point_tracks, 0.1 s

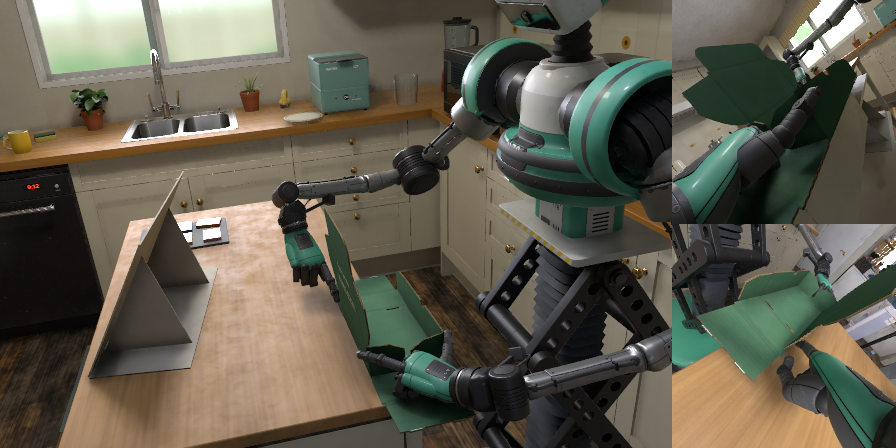R -51 146 1320, 2 89 46, 45 40 -80, 0, tips 38 83 86, 26 143 97, 5 40 64, -10 38 59, -21 38 54. L 125 295 1021, -34 63 70, 70 67 -26, 0, tips 112 -64 44, 21 -43 63, 6 -46 60, -20 -145 97, -24 -37 54. Base. Camera 1516, -8 -92 -39
0: (310.8, 241.0, 1.266)
1: (311.1, 284.8, 1.328)
2: (314.8, 289.0, 1.312)
3: (0.038, 0.083, 0.086)
4: (0.026, 0.143, 0.097)
5: (0.005, 0.040, 0.064)
6: (-0.010, 0.038, 0.059)
7: (-0.021, 0.038, 0.054)
10: (437.2, 357.8, 0.937)
11: (409.8, 393.8, 1.018)
12: (401.6, 385.4, 1.023)
13: (0.112, -0.064, 0.044)
14: (0.021, -0.043, 0.063)
15: (0.006, -0.046, 0.060)
16: (-0.020, -0.145, 0.097)
17: (-0.024, -0.037, 0.054)
base: (0.000, 0.000, 0.000)

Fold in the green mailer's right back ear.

0: (323.4, 241.0, 1.260)
1: (324.1, 285.1, 1.322)
2: (327.4, 289.4, 1.305)
4: (0.027, 0.143, 0.097)
5: (0.005, 0.039, 0.065)
6: (-0.010, 0.037, 0.059)
7: (-0.020, 0.038, 0.054)
10: (437.9, 362.8, 0.942)
11: (410.7, 397.9, 1.023)
12: (402.6, 389.5, 1.028)
13: (0.110, -0.067, 0.046)
14: (0.020, -0.041, 0.063)
15: (0.006, -0.044, 0.062)
16: (-0.014, -0.145, 0.098)
17: (-0.024, -0.038, 0.055)
